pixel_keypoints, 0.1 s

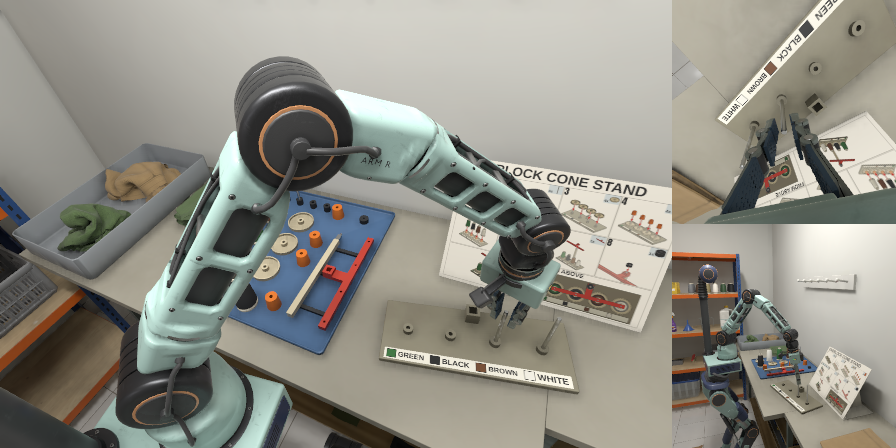R 322 170 690, 22 62 75, -72 -41 55, 22. Base. Camera 757, -11 -72 -68

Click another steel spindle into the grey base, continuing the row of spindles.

R678577484679635486658617486 B500500500
